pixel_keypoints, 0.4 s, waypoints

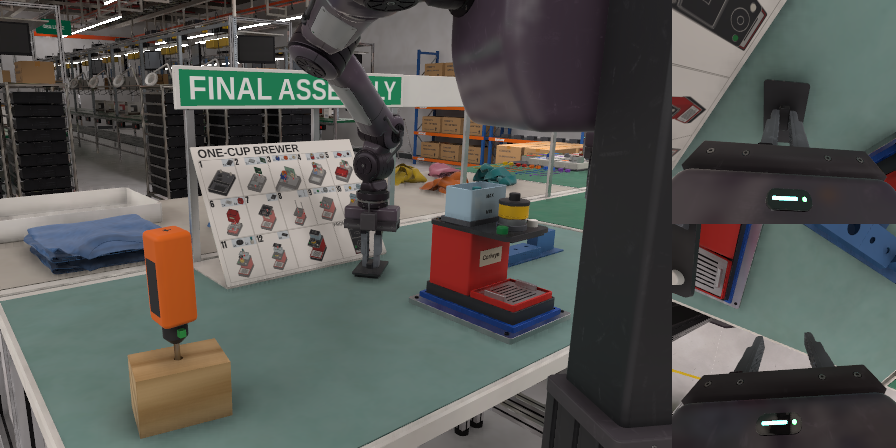R 475 -52 1013, -1 97 23, 38 -21 90, 58. L 75 79 1175, -1 97 23, 96 7 -27, 13. Base. Camera 374, 1 -97 -23

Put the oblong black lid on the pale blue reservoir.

R761359499 L569382419571473421562471422
